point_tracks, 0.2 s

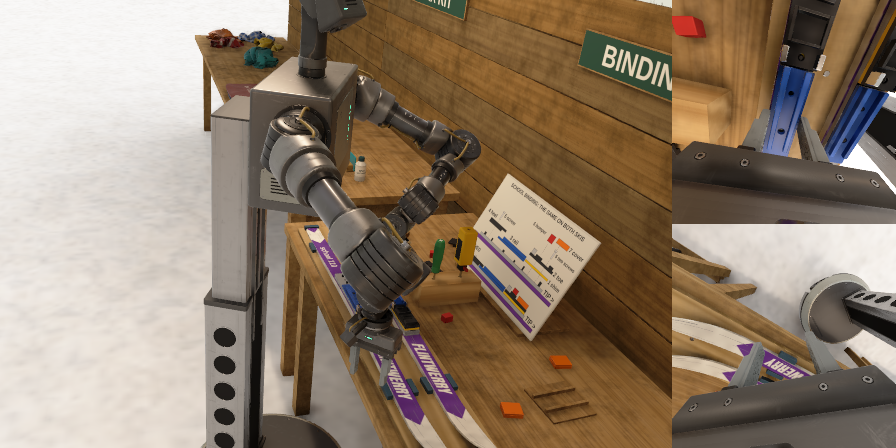R 69 317 1381, -8 90 44, -88 -27 39, 58. L 152 180 1814, -8 89 44, -96 5 -29, 39. Base. Camera 1836, 8 -90 -44
0: (373.5, 325.5, 1.328)
1: (384.2, 378.9, 1.365)
2: (351.3, 365.7, 1.396)
10: (394.6, 249.8, 1.761)
11: (379.5, 288.4, 1.805)
12: (399.1, 286.6, 1.822)
base: (0.000, 0.000, 0.000)

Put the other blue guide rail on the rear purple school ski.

0: (373.4, 325.3, 1.328)
1: (384.1, 378.8, 1.365)
2: (351.2, 365.6, 1.396)
10: (394.4, 251.5, 1.763)
11: (380.7, 289.9, 1.809)
12: (397.6, 288.3, 1.823)
base: (0.000, 0.000, -0.001)
